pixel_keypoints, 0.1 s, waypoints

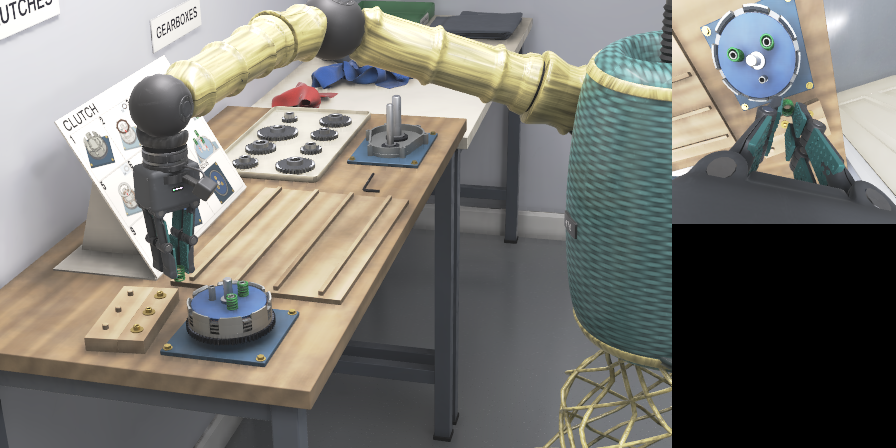R -235 51 1618, 1 92 39, -78 25 -57, 15. Base. Camera 793, -3 -92 -39

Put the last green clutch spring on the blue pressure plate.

R361426504374538502362544507 B500500500
